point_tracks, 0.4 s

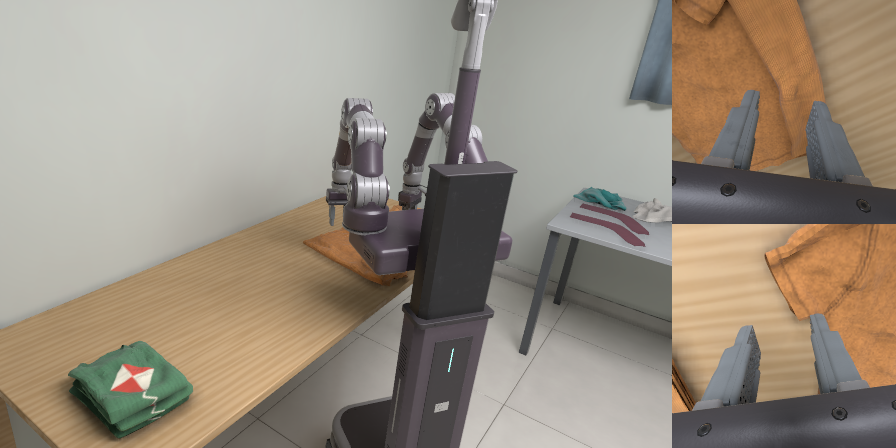R 283 -10 2027, -3 92 38, -58 30 -76, 43. L 9 -9 1931, -6 93 36, -97 3 -24, 40. Base. Camera 920, 7 -91 -41
0: (410.2, 191.2, 1.981)
1: (411.4, 218.0, 2.051)
2: (403.8, 222.8, 2.003)
10: (339.6, 189.7, 1.887)
11: (329.5, 220.8, 1.924)
12: (345.3, 220.4, 1.938)
base: (0.000, 0.000, 0.000)

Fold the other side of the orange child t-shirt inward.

0: (410.2, 191.2, 1.981)
1: (411.5, 218.0, 2.051)
2: (403.8, 222.8, 2.003)
10: (339.6, 189.7, 1.887)
11: (329.5, 220.8, 1.923)
12: (345.3, 220.4, 1.938)
base: (0.002, 0.042, -0.134)
